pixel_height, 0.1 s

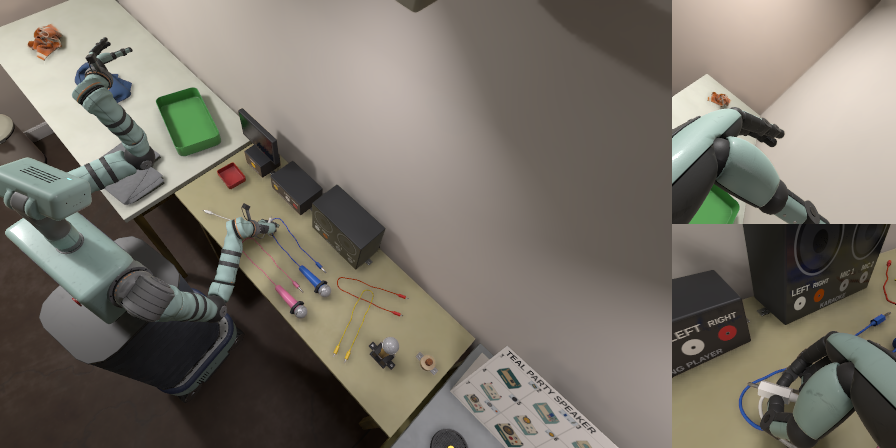R -183 1402 761, 0 74 67, 96 18 -21, 3, tips 14 25 91, 16 44 92, 5 38 52. L -581 776 979, 52 1 86, 85 -15 -51, 81, tips 13 10 103, 18 -89 104, 3 -89 105. Base. Camera 1464, 5 88 48, 100 -6 0

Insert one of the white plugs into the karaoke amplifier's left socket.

R279226059500518502497t502516491i503485490m500500500 L116045688500500500500 B500500500
